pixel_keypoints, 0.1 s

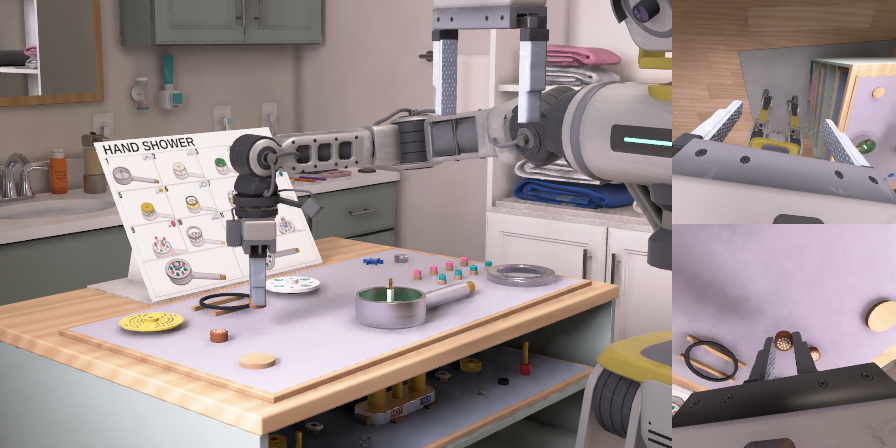R -117 106 1548, 0 99 17, 16 17 -97, 24. L 144 -113 995, 0 98 18, -54 -15 83, 110. Base. Camera 442, 0 -98 -18

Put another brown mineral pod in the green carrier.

R433470503431584501439592506 L650139500 B500500500
